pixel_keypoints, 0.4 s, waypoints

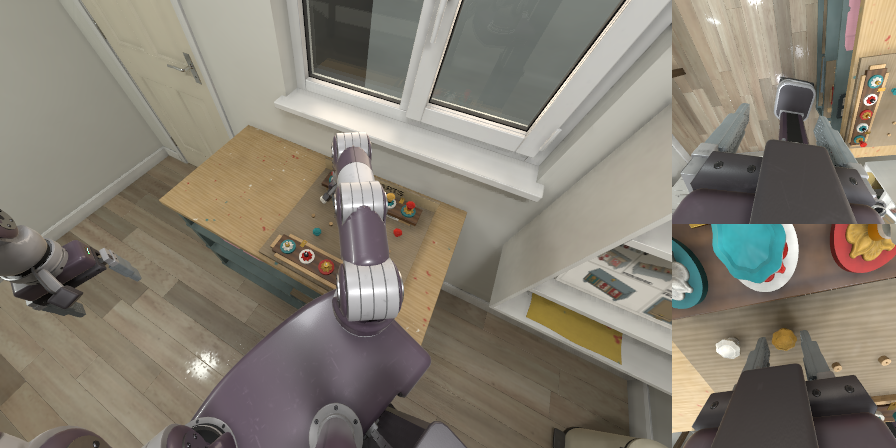R 22 -81 1053, -1 54 84, 87 41 -26, 46. L -451 131 496, 0 54 84, 74 -57 37, 94. Base. Head -43 57. Camera 901, 0 -54 -84

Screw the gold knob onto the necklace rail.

R505444511498467510511476510 L213561501
